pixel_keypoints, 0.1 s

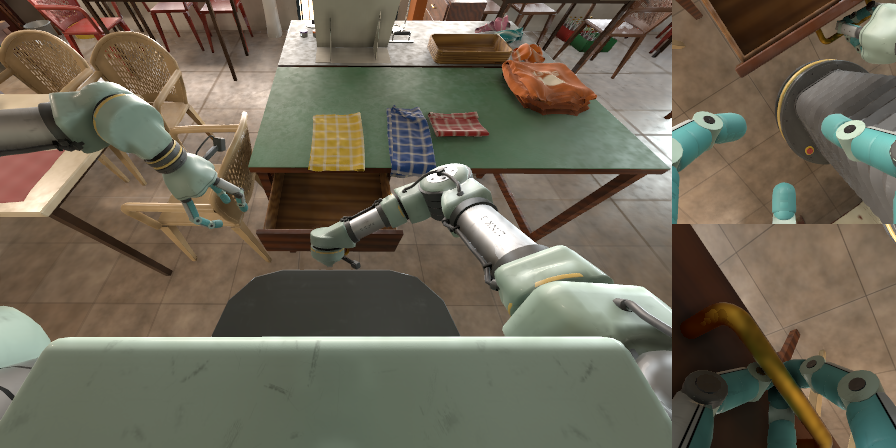R -20 99 764, 0 22 97, -87 48 -11, 0, tips 0 -8 147, 5 2 144, -4 0 146. L -253 -35 526, 26 51 82, 97 -13 -23, 60, tips 0 38 147, 33 -19 147, -33 -19 147. Base. Head 0 58. Camera 1389, 0 -52 -85

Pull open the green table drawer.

R491541491501541495485554488t500531476i469484471m536481463 L351424499408472498377480501t500500500i500500500m500500500 B500500500 E499499
